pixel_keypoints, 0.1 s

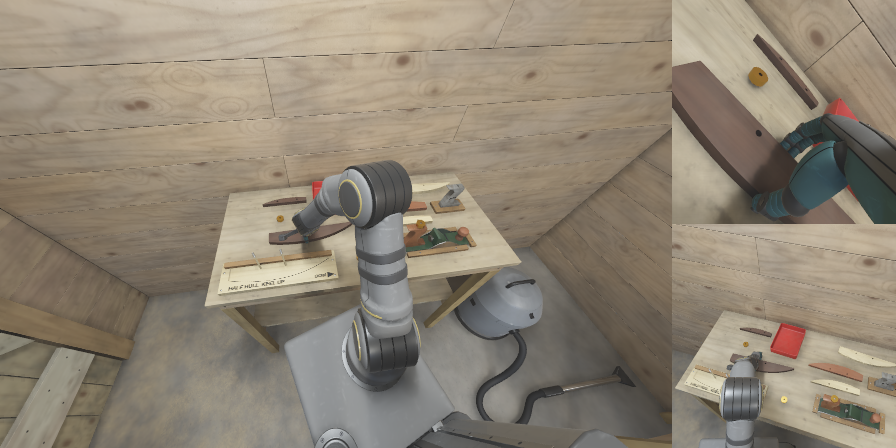R -110 35 820, 1 64 77, -18 -76 63, 51, tips 13 7 104, 18 71 105, 3 71 105. Base. Camera 1554, 0 -63 -77

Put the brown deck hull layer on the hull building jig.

R465476488469519495468501484t500512499i500492500m500494499
